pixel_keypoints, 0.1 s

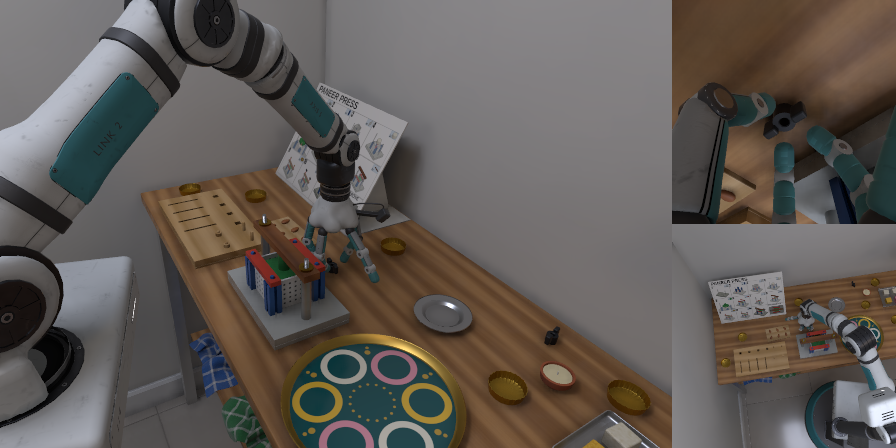R -6 74 1026, -3 87 49, -90 18 -39, 37, tips 0 -25 147, 112 -37 129, 16 23 147, -15 21 147, -113 -37 129. Base. Camera 1416, 3 -87 -49

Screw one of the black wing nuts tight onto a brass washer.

R498481504506551502486559505t500506500i500500500m497495500r504495500l500500501 B500500500
